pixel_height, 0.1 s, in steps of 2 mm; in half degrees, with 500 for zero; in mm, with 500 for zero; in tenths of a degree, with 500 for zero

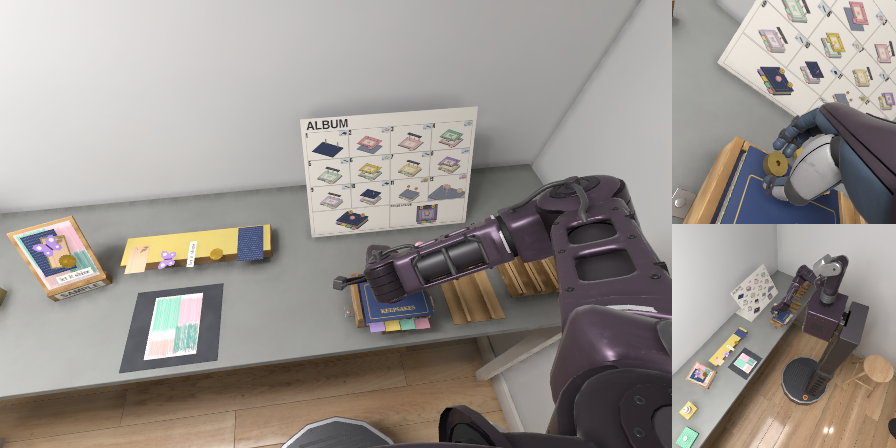R 78 642 333, 0 100 0, 9 0 100, 27, tips 12 20 104, 20 59 105, 6 60 105, -8 34 53, -18 33 48. Base. Camera 1575, 0 81 59, 100 0 0

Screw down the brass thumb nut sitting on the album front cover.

R371273466500487500499t500500500i500500500m500500500r500500502l500500501 B500500500
